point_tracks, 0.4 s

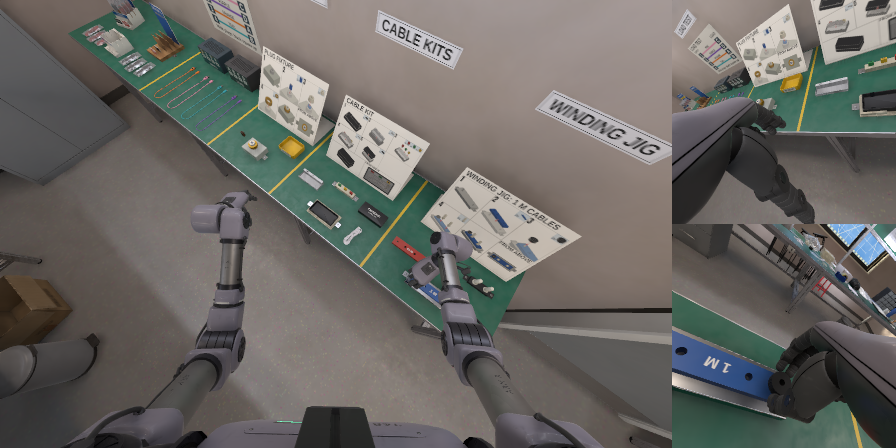R 330 223 899, 0 37 93, -78 58 -23, 32, tips 15 23 124, 23 70 125, 5 69 125, -11 40 66, -27 37 60. L -309 -39 800, 0 36 93, -2 93 -36, 96, tips 15 12 123, 26 -105 124, 5 -106 125, -16 -106 122, -40 -102 103. Base. Camera 968, 0 -36 -93
0: (429.0, 273.8, 0.787)
1: (421.8, 274.4, 0.905)
2: (412.8, 282.6, 0.893)
3: (0.015, 0.023, 0.124)
4: (0.023, 0.070, 0.125)
5: (0.005, 0.069, 0.125)
6: (-0.011, 0.040, 0.066)
7: (-0.027, 0.037, 0.060)
10: (234.5, 196.1, 0.688)
11: (245.9, 227.2, 0.779)
12: (251.0, 197.5, 0.821)
13: (0.015, 0.012, 0.123)
14: (0.026, -0.105, 0.124)
15: (0.005, -0.106, 0.125)
16: (-0.016, -0.106, 0.122)
17: (-0.040, -0.102, 0.103)
base: (0.000, 0.000, 0.000)

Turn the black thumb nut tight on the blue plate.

0: (429.0, 273.8, 0.787)
1: (419.9, 276.1, 0.902)
2: (414.7, 280.9, 0.895)
3: (0.015, 0.030, 0.123)
4: (0.022, 0.064, 0.125)
5: (0.005, 0.063, 0.124)
6: (-0.011, 0.040, 0.065)
7: (-0.027, 0.037, 0.059)
